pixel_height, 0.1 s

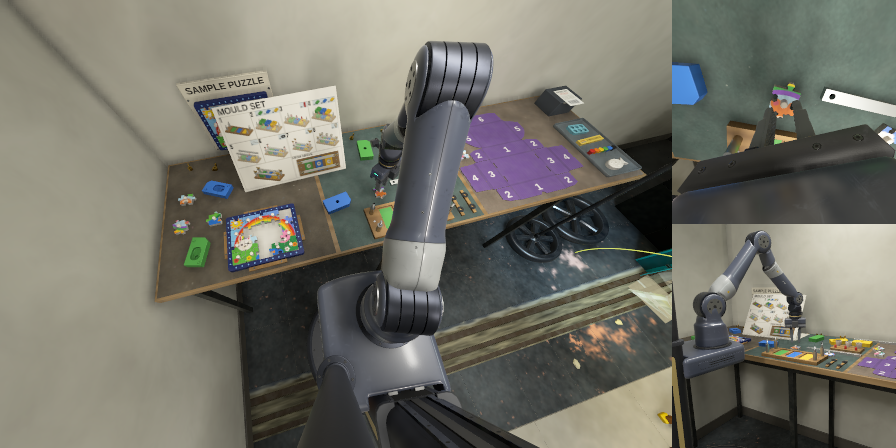R 173 683 526, 0 100 -1, 70 0 71, 26. Base. Camera 733, 0 89 47, 100 0 0

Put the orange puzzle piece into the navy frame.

R379187031
